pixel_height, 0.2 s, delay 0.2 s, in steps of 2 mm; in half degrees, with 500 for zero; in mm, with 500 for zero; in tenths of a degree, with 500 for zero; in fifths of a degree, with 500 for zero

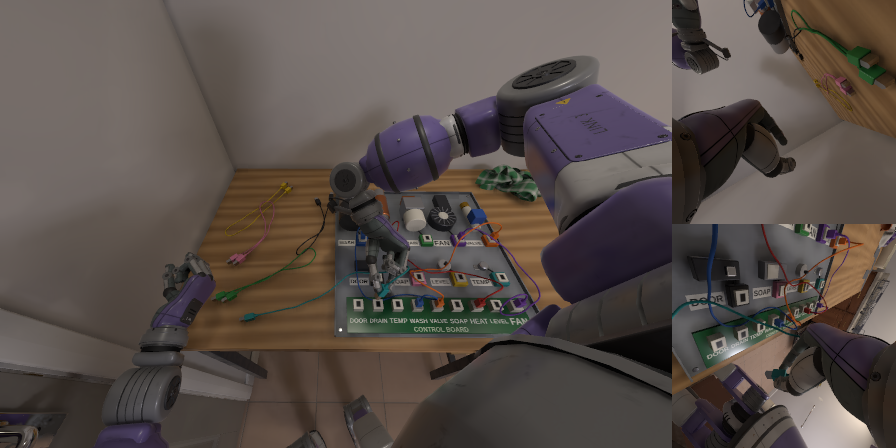R 95 424 195, -11 45 -89, 90 43 10, 2, tips 15 35 125, 16 59 126, 7 45 64, -10 42 57. L -322 410 237, -65 -4 76, -76 5 -65, 12, tips 15 -27 124, 15 -66 125, 6 -43 74, -10 -40 66. Base. Head -28 50. Camera 1410, 0 76 64, 100 0 0

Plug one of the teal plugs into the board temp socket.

R399289474520516454498t501507498i501493498m500499502r500500501 L180263500t500500500i500500501m500500500r500500500 B500500500
